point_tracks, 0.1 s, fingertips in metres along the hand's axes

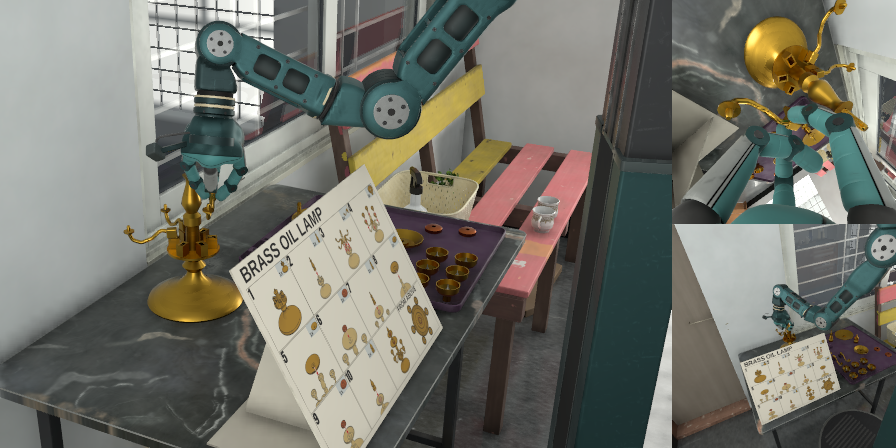R -194 -45 1355, -11 70 71, 0 -71 70, 21, tips 0 29 107, 12 7 151, -11 6 151. Base. Camera 718, 3 -92 -40
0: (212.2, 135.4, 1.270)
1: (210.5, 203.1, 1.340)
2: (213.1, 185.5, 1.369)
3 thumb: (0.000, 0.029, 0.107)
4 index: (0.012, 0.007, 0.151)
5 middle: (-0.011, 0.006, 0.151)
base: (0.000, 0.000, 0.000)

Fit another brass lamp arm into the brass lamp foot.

0: (181.0, 145.2, 1.281)
1: (189.8, 210.5, 1.354)
2: (194.6, 199.9, 1.372)
4 index: (-0.005, -0.003, 0.141)
5 middle: (0.006, -0.004, 0.141)
